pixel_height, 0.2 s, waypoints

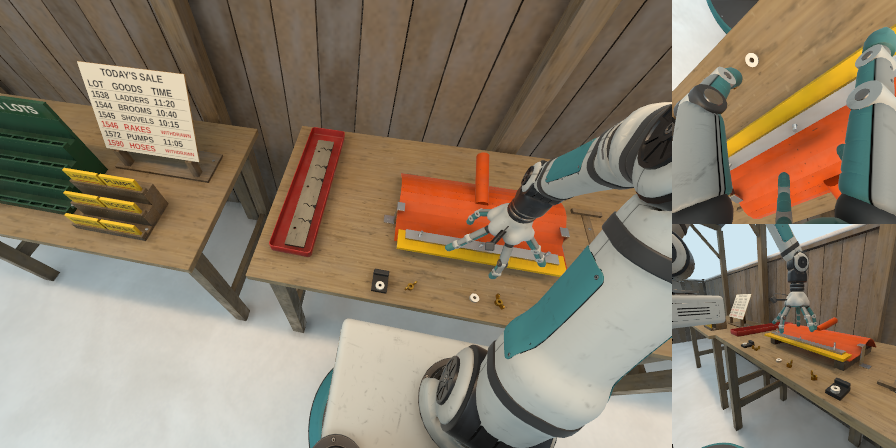R 404 702 374, 0 100 0, 20 0 98, 150, tips 0 -83 147, 111 -36 131, 49 67 147, -49 67 147, -113 -37 129. Base. Camera 833, 0 85 53, 100 0 0

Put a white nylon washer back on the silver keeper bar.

R490248127500500500483t500509500i502499498m494492499r506492499l500501501 B500500500
